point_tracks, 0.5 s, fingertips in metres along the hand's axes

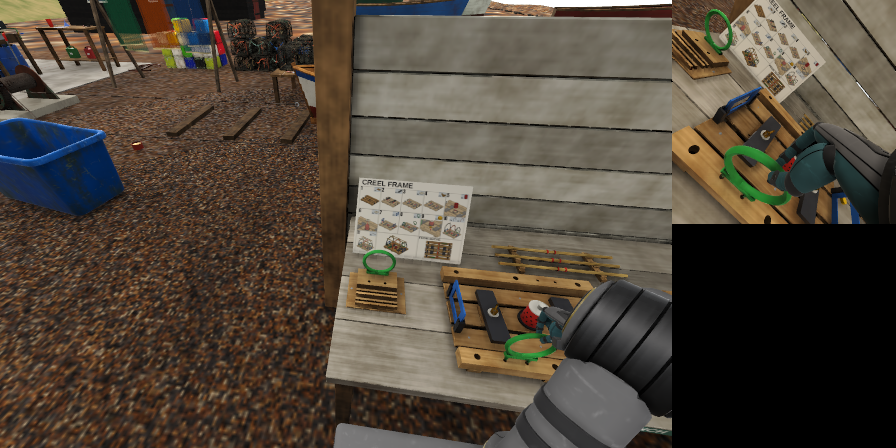R 488 263 650, 0 78 62, 14 -62 77, 1, tips 13 29 104, 13 48 105, 5 37 53. Base. Camera 815, 0 -76 -65
0: (567.8, 303.9, 0.575)
1: (542.9, 338.3, 0.641)
2: (538.9, 330.0, 0.658)
3 thumb: (0.013, 0.029, 0.104)
4 index: (0.013, 0.048, 0.105)
5 middle: (0.005, 0.037, 0.053)
base: (0.000, 0.000, 0.000)

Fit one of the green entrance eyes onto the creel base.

0: (563.6, 307.4, 0.585)
1: (539.8, 341.3, 0.651)
2: (536.2, 333.5, 0.667)
3 thumb: (0.014, 0.040, 0.101)
4 index: (0.015, 0.037, 0.102)
